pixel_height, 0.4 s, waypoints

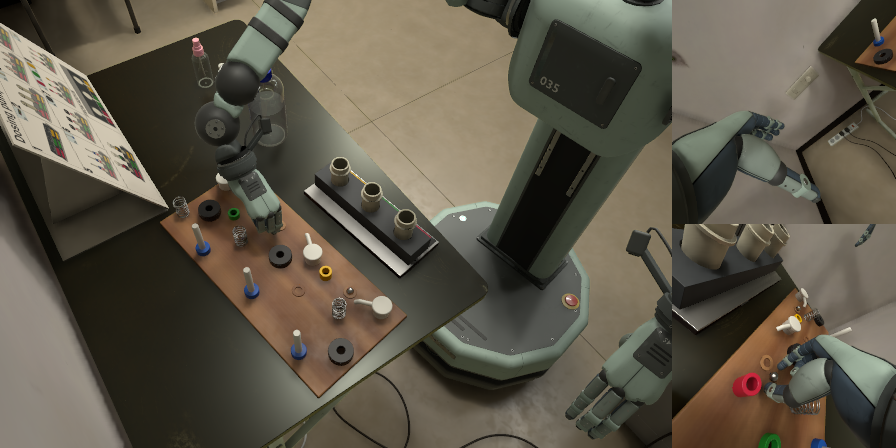R -110 803 544, -1 100 0, 62 1 -79, 13, tips 13 21 104, 12 57 105, 6 37 62, -9 34 55. L 310 612 194, 0 100 0, 73 0 69, 81, tips 13 10 103, 18 -89 104, 3 -89 105, -11 -90 102. Base. Camera 827, 1 83 56, 100 -1 0

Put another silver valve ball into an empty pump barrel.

R267223022500500500496t500503500i500496500m500500499r500500500 L600385216500500500500 B500500500
